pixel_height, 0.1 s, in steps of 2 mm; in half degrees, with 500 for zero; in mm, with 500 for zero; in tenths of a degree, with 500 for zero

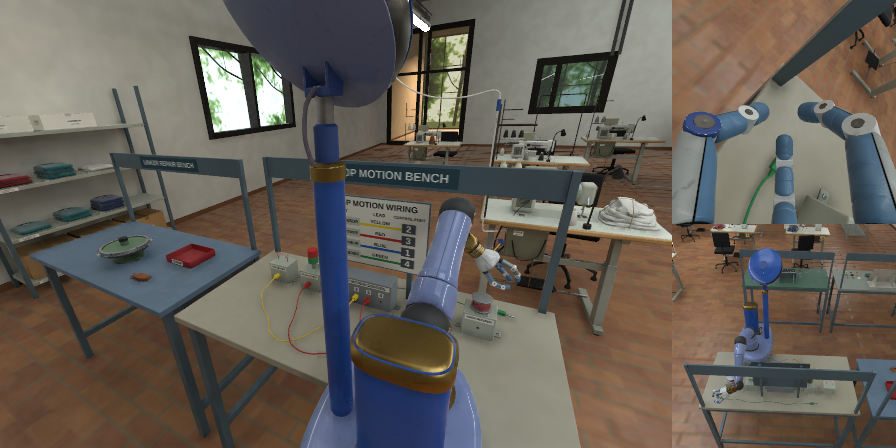R 612 634 944, 71 63 -32, -31 -12 -94, 32, tips 0 -24 146, 20 12 147, -20 12 147. Base. Camera 1604, -2 37 93, 100 5 0

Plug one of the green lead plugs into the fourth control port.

R504285478495509515500i500500500m500499499
